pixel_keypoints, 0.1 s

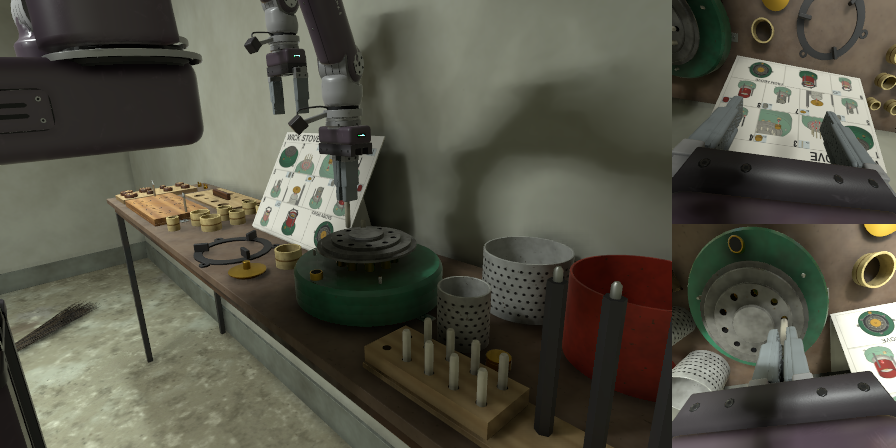R 20 -56 785, 5 96 27, -60 -19 78, 9. L -105 -264 970, 6 96 28, -60 -18 78, 94. Base. Camera 352, -6 -96 -28

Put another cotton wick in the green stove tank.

R507369506514467511507465502 L448243500 B500500500
